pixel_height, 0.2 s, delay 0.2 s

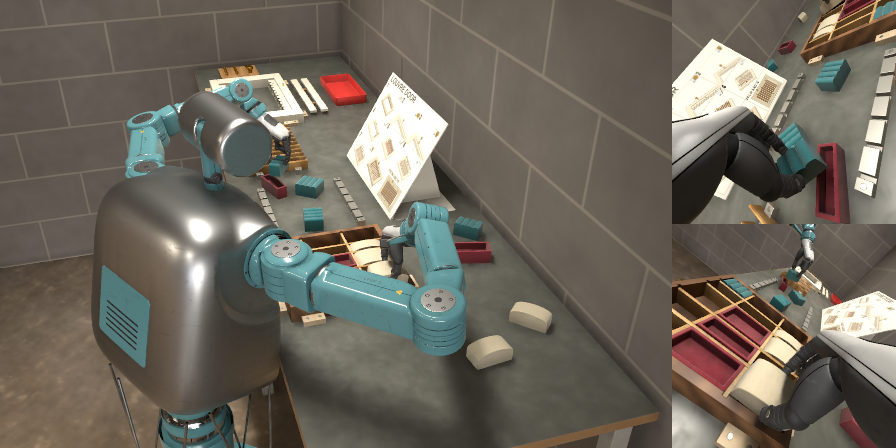R 105 901 1296, -13 99 4, -25 -7 96, 30, tips 14 15 125, 15 76 125, 7 45 63. L -180 882 1814, 4 100 1, -95 3 32, 16, tips 15 -24 124, 15 -67 125, 6 -44 63. Base. Camera 978, -1 52 86, 100 2 0

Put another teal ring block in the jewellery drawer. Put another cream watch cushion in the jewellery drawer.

R388269069493500489485t501510499i501491499m500500500 L279172095500521497485t500490498i501509498m500500500 B500500500
